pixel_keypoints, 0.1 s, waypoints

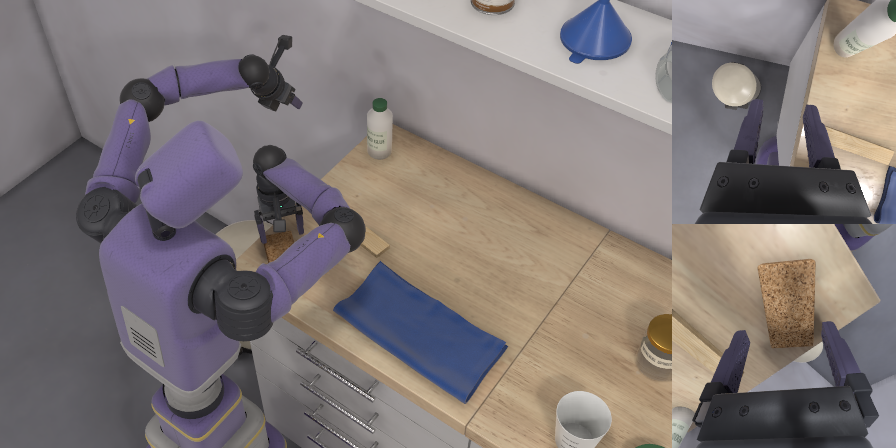R -111 17 1764, 9 77 64, -96 23 -15, 68. L -102 -267 1851, 33 17 93, 84 39 -38, 37. Camera 1438, -3 -65 -76

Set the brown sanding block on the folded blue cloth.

R436441501464502501423517501 L429286501463319501441306501
